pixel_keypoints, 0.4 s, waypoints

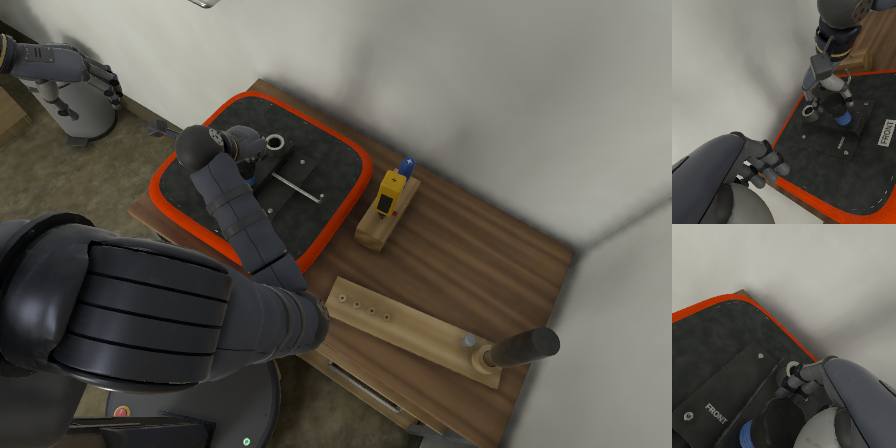R -197 -125 858, -6 43 90, 39 -82 42, 56, tips 14 11 124, 24 82 125, 6 81 125, -10 41 58, -22 41 53. L -438 -211 736, 4 39 92, -93 35 -11, 61, tips 15 -9 125, 21 -85 126, 4 -85 125, -12 -86 122, -27 -88 109. Base. Camera 902, 6 -43 -90

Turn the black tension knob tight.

R396355500410430503402390497t500500500i500500500m501501500r500500505l501498504 L213249501t500500500i500499500m500500500r500500500l500500500 B500500500
